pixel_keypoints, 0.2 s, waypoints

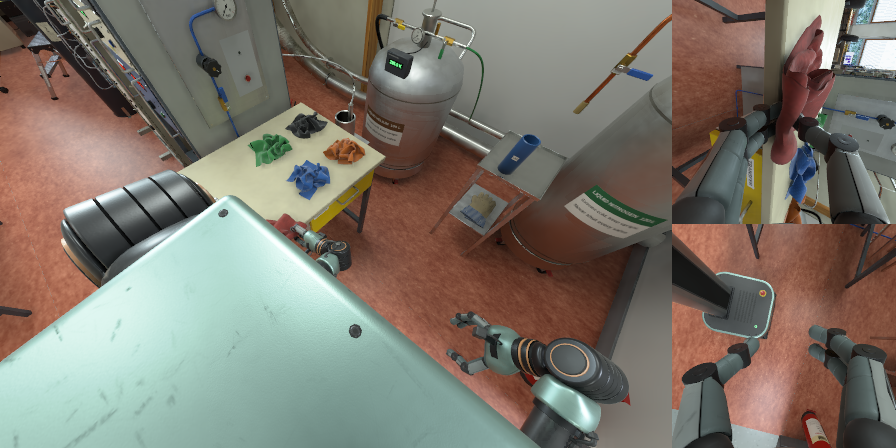R 293 279 561, -35 25 90, 43 -82 39, 55, tips 0 -36 145, 12 35 147, -12 36 147. L -150 31 853, -69 -28 67, -34 -70 -63, 5, tips 0 14 147, 12 -6 148, -12 -9 149. Base. Head 40 60. Camera 1548, 0 -50 -87

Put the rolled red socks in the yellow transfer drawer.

R668687500614694498622644503t500500500i500501501m500499500 L479526501457509505459512496t500473485i500522488m500522488 B500500500 E499500
